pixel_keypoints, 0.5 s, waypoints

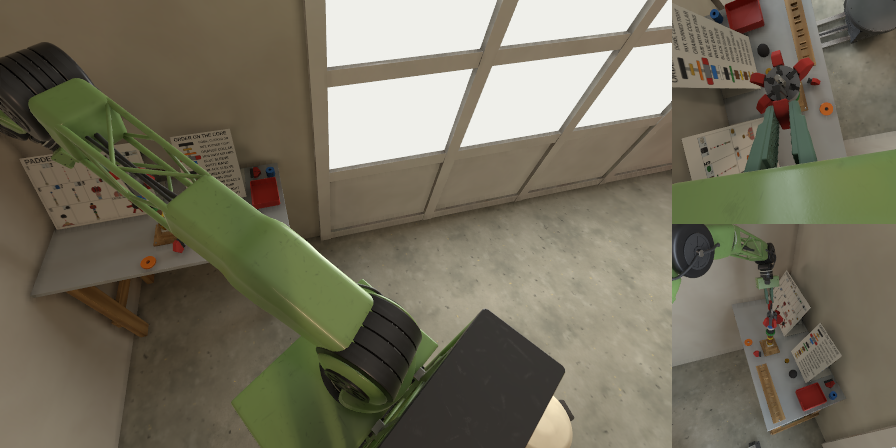R -727 -176 1002, 49 43 76, 23 78 -58, 15. Base. Camera 1066, 0 -60 -80

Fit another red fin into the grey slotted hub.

R234385504278415501276423507 B500500500
